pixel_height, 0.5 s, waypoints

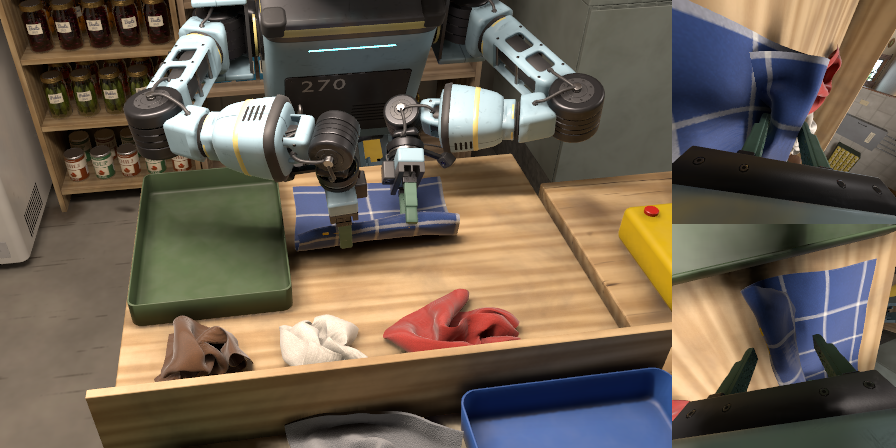R 1 767 976, 5 96 28, -14 -27 95, 78. L 121 786 998, 1 53 -85, 8 -84 -53, 39. Base. Camera 832, -1 62 78, 100 1 0

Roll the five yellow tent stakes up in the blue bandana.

R341227046469500496503 L408221046500500500491
